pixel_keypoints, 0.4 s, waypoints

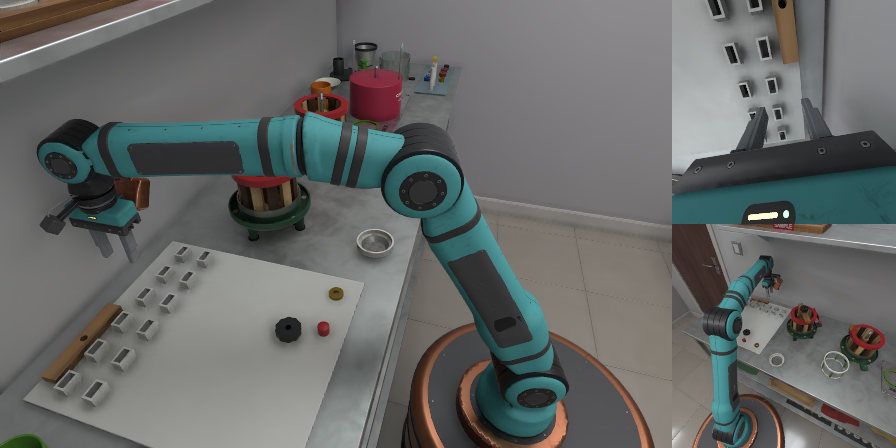R -421 56 815, -2 77 64, -97 -16 17, 47. Base. Camera 1499, -2 -78 -62

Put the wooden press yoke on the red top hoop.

R224560456264634459234621461 B500500500
